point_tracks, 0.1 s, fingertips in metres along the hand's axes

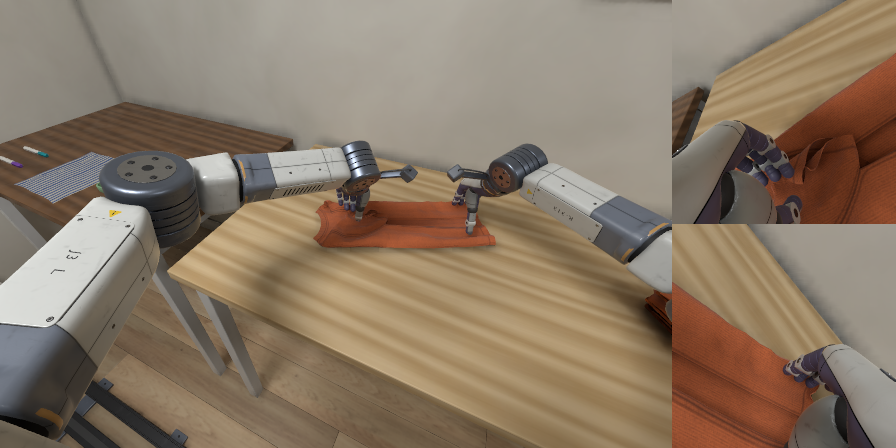R 324 -25 746, -1 75 66, 6 -66 75, 96, tips 15 -11 123, 21 103 125, 4 104 126, -13 104 122, -28 102 103. L 55 -27 739, 0 75 66, -1 66 -75, 21, tips 16 -33 122, 21 -66 124, 4 -71 124, -12 -73 122, -28 -75 109. Base. Camera 511, 0 -75 -66
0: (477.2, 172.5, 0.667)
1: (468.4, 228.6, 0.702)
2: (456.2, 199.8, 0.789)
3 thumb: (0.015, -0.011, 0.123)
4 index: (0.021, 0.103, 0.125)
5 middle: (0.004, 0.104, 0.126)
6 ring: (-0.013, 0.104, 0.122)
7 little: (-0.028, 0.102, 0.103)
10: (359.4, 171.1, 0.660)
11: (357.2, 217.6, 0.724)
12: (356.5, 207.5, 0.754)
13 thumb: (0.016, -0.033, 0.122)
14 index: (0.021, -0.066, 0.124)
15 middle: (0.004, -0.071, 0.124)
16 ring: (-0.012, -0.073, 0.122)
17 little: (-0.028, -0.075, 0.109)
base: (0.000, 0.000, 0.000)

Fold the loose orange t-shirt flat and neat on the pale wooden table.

0: (476.3, 174.1, 0.669)
1: (467.5, 229.9, 0.705)
2: (455.4, 201.0, 0.792)
3 thumb: (0.015, -0.011, 0.124)
4 index: (0.021, 0.104, 0.126)
6 ring: (-0.013, 0.105, 0.122)
7 little: (-0.028, 0.103, 0.103)
10: (359.7, 173.2, 0.663)
11: (357.7, 221.2, 0.721)
12: (356.7, 207.5, 0.763)
13 thumb: (0.015, -0.022, 0.125)
14 index: (0.021, -0.072, 0.125)
15 middle: (0.004, -0.072, 0.125)
